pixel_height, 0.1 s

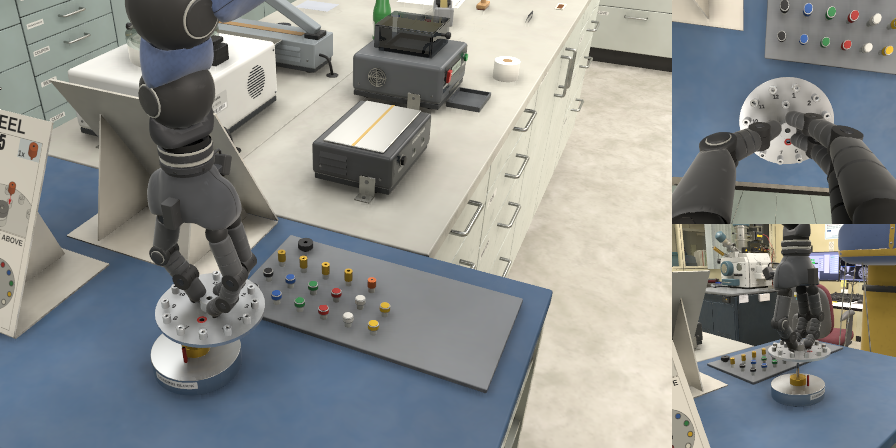R -161 543 678, 1 100 -1, 92 -1 -39, 8, tips 0 -15 175, 15 11 176, -15 20 178. Base. Camera 659, 0 55 84, 100 0 0

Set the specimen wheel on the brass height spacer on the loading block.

R188295112501505501492t500520490i500488495m500479492 B500500500
